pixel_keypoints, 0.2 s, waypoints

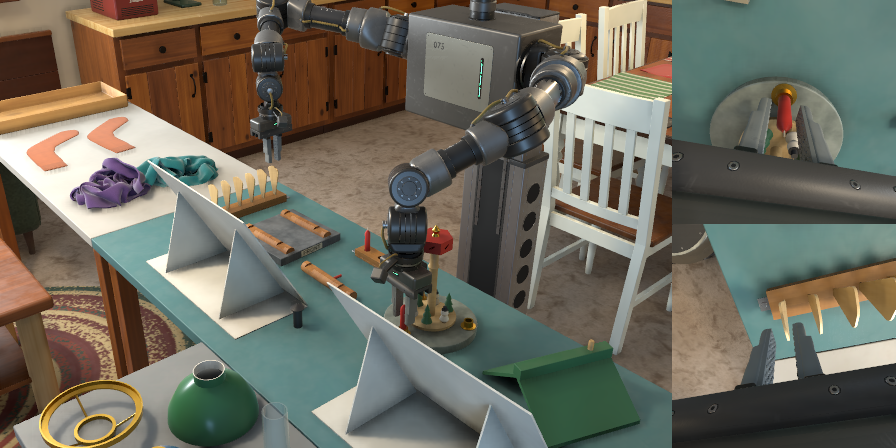R -180 -191 2046, 1 89 46, -77 30 -56, 20. L 140 186 1474, 1 89 46, -57 -37 73, 28. Base. Camera 912, -1 -89 -46

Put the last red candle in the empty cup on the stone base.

R434339500 L568540492558608493574624493 B500500500
